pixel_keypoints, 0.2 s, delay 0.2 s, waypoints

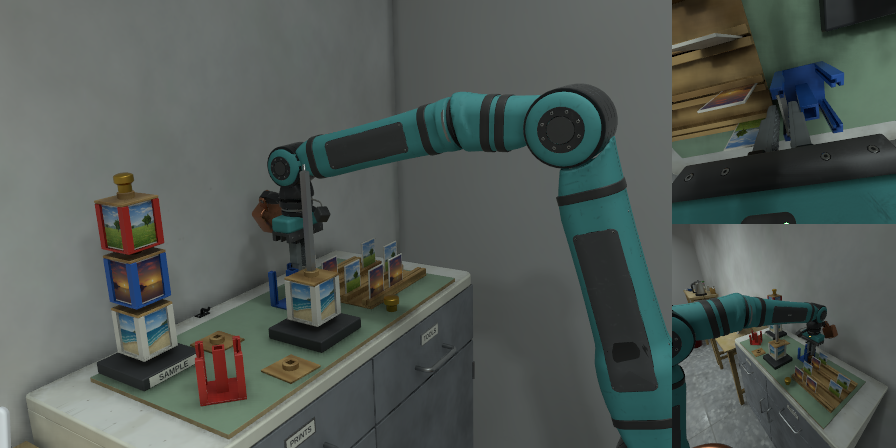R -74 94 1375, 5 96 26, -59 24 -77, 13. Camera 520, -6 -96 -26

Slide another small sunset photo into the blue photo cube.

R458448491467528491457534490
